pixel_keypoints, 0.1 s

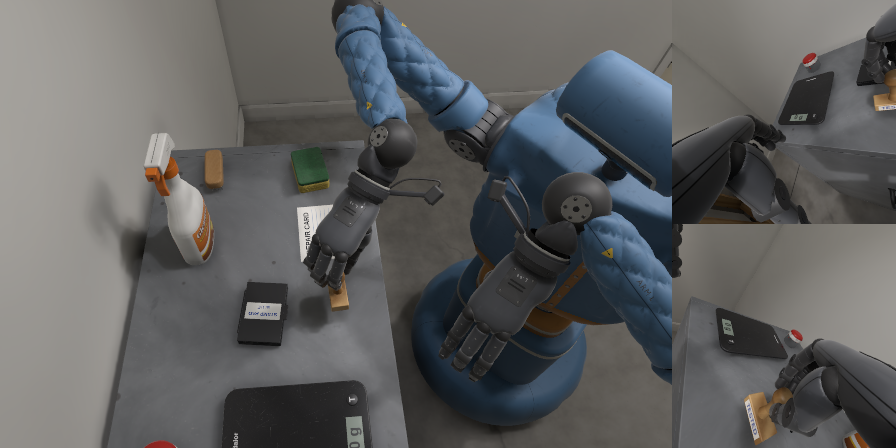R 6 79 757, -13 70 70, -61 50 -61, 19, tips 17 30 123, 25 65 124, 6 67 125, -14 61 121. L 197 143 665, 1 57 82, 65 -62 43, 96, tips 17 13 122, 29 -106 123, 6 -107 125, -18 -107 121. Camera 769, 0 -57 -82

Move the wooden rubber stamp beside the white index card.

R510470532503542523493553537t501509498i500496499m500496499r500500500 L661591500
